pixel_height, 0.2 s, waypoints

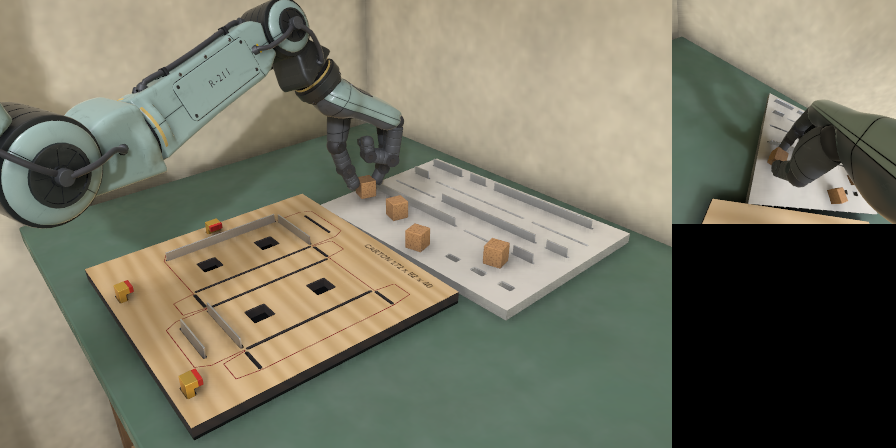R 23 396 856, 0 100 0, 94 0 35, 8, tips 20 37 148, 21 75 150, 8 52 83, -13 49 74. Base. Camera 447, -3 48 87, 100 5 0

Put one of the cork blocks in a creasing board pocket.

R359163076500498500492t501510498i501490497m500500496r500501497 B500500500
